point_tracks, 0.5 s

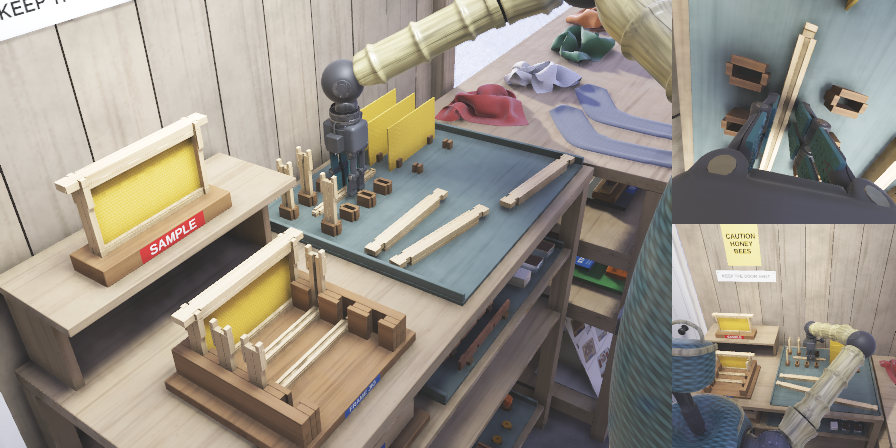R 28 -90 1453, 6 83 55, 80 29 -53, 25. Base. Camera 1614, -5 -84 -55
0: (344.8, 131.3, 1.387)
1: (339.5, 178.9, 1.464)
2: (356.2, 184.2, 1.441)
base: (0.000, 0.000, 0.000)

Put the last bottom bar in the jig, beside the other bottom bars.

0: (344.7, 132.2, 1.388)
1: (343.9, 181.2, 1.459)
2: (351.4, 183.6, 1.448)
